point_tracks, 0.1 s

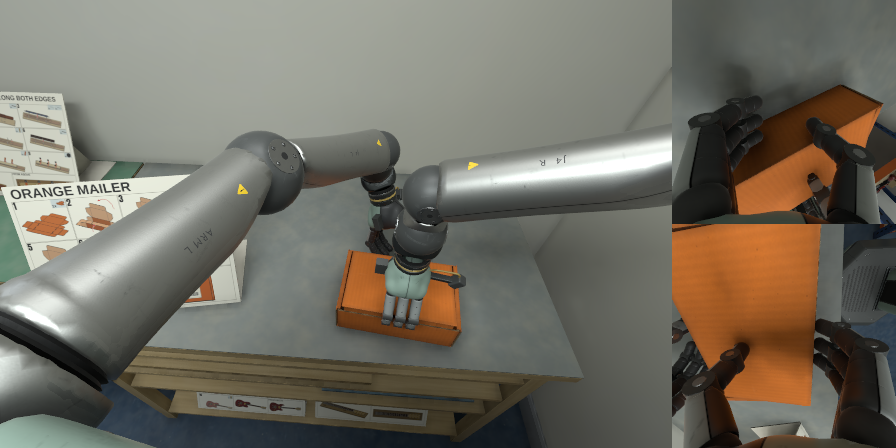R 129 154 665, 2 63 78, -19 77 -61, 75, tips 0 -50 145, 23 42 147, 0 42 147, -23 42 147. L 148 70 794, 29 84 46, 79 6 -61, 50, tips 0 35 145, 23 -33 147, 0 -33 147, -23 -33 146. Base. Camera 685, 0 -68 -73
0: (407.7, 268.2, 0.571)
1: (400.0, 278.7, 0.694)
2: (396.6, 321.1, 0.636)
3: (0.000, -0.050, 0.145)
4: (0.023, 0.042, 0.147)
5: (0.000, 0.042, 0.147)
6: (-0.023, 0.042, 0.147)
10: (385.5, 209.3, 0.738)
11: (409.8, 253.5, 0.773)
12: (383.4, 250.2, 0.815)
13: (0.000, 0.035, 0.145)
14: (0.023, -0.033, 0.147)
15: (0.000, -0.033, 0.147)
16: (-0.023, -0.033, 0.146)
base: (0.000, 0.000, 0.000)

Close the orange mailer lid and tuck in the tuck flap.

0: (407.0, 270.8, 0.575)
1: (399.1, 287.7, 0.689)
2: (396.7, 319.3, 0.643)
3: (0.000, -0.038, 0.144)
4: (0.023, 0.037, 0.147)
5: (0.000, 0.037, 0.147)
6: (-0.023, 0.037, 0.146)
10: (385.6, 209.2, 0.738)
11: (409.7, 253.4, 0.773)
12: (383.5, 250.1, 0.815)
14: (0.023, -0.032, 0.147)
